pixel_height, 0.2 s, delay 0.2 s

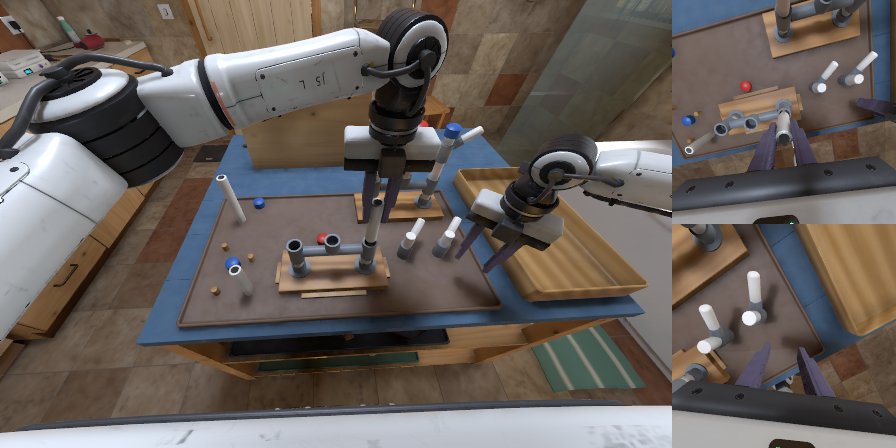R 313 441 266, 0 100 0, 81 0 -59, 49. L 76 322 294, 0 100 0, 100 0 -3, 24. Base. Head -2 50. Camera 544, 0 77 64, 100 0 0

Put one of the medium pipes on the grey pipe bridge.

R473258103 L374215219500500500476 B500500500
